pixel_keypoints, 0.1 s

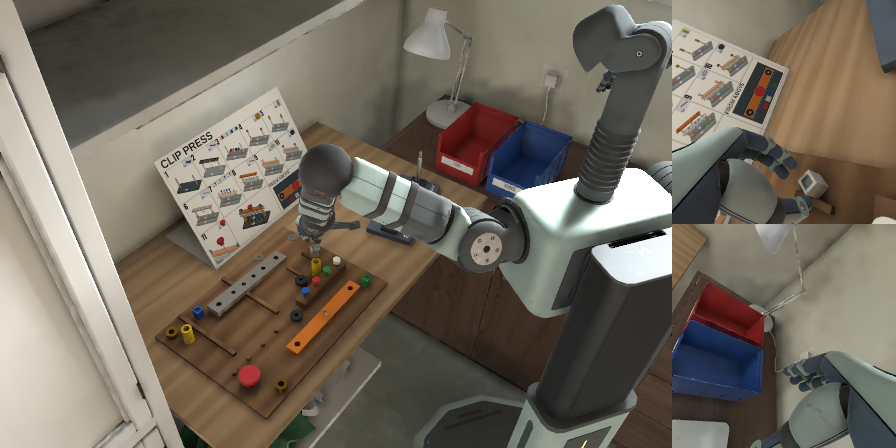R 674 -305 1446, 1 73 68, -30 -65 70, 81, tips 13 -10 103, 18 89 104, 3 90 105, -11 90 102. L -56 46 1459, 0 72 69, 33 65 -68, 27, tips 12 -19 104, 20 -59 105, 5 -59 106, -8 -34 55. Base. Camera 1091, 0 -73 -69

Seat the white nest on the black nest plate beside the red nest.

R791243499787327499762296499 L475474500479535502474519499t500500500i500500500m500500500r500500500 B500500500
